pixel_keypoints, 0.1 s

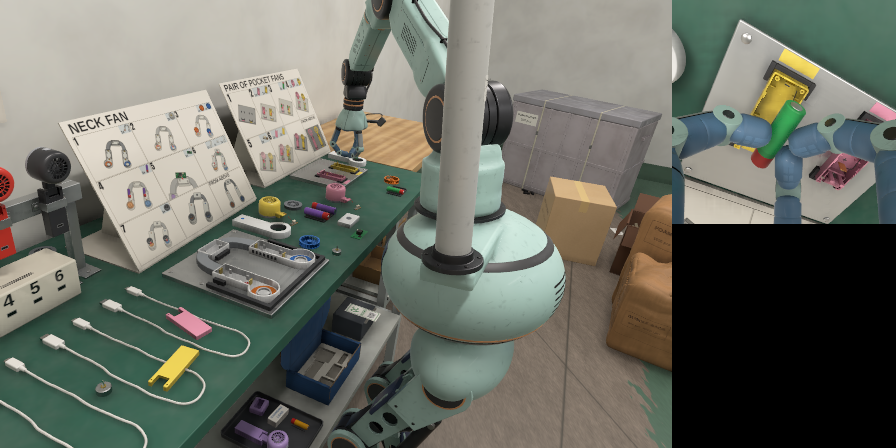R 39 -205 1475, -7 90 44, -44 36 -82, 10, tips 0 -18 133, 8 8 130, -7 8 130. Base. Camera 1315, 8 -90 -44

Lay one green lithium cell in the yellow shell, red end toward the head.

R513352507512407505509410510t500507496i498496497m502495496 B500500500
